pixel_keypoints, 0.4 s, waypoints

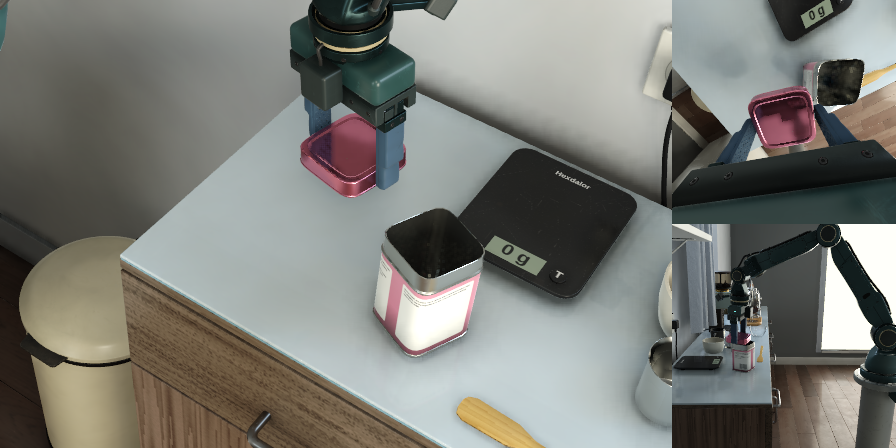R 16 -69 1019, 2 70 72, 66 53 -54, 81. Camera 850, 7 -69 -72

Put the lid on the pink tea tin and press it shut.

R593296459569422460626500458
